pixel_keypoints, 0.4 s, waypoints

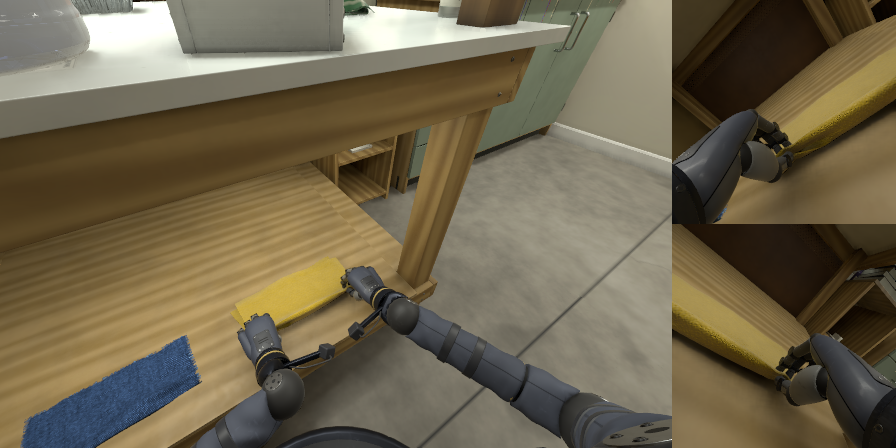R 36 180 755, -24 39 89, -45 -86 25, 1, tips 16 43 122, 22 60 126, 4 59 125, -13 56 121, -28 58 109. L -169 264 662, -24 38 89, 45 86 -25, 2, tips 17 -43 121, 21 -61 126, 4 -60 124, -12 -57 122, -28 -60 109. Base. Head -14 42. Camera 909, 0 -74 -67

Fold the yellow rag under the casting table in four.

R527584496517607493509586500t498485503i499505500m500506501r500509500l500509500 L431661496434676492427650501t498516503i500496500m500494501r500491500l500491500 B500500500 E499500
